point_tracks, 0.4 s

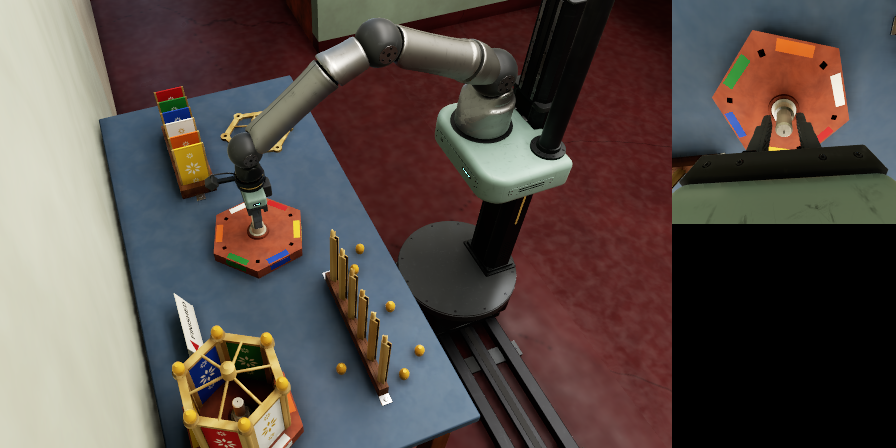R -197 -16 1478, 0 64 77, -33 -72 61, 35. Camera 1202, 0 -64 -76
0: (249.5, 182.3, 1.386)
1: (257.6, 224.4, 1.461)
2: (252.1, 208.4, 1.495)

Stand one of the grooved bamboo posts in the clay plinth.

0: (249.0, 180.0, 1.380)
1: (257.3, 222.3, 1.456)
2: (251.8, 206.3, 1.489)
